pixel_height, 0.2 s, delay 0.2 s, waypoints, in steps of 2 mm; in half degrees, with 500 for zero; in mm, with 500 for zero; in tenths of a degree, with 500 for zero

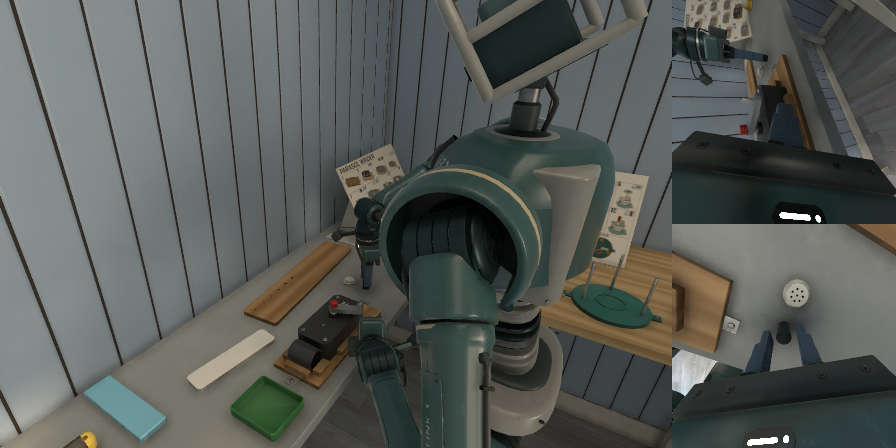R 91 612 930, 1 100 -1, -13 1 99, 33. L 71 585 672, -3 44 90, 1 90 -44, 0. Base. Camera 1494, 0 43 90, 100 -1 0

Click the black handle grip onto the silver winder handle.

R365279438500500501500 L364332454499500500500 B500500500
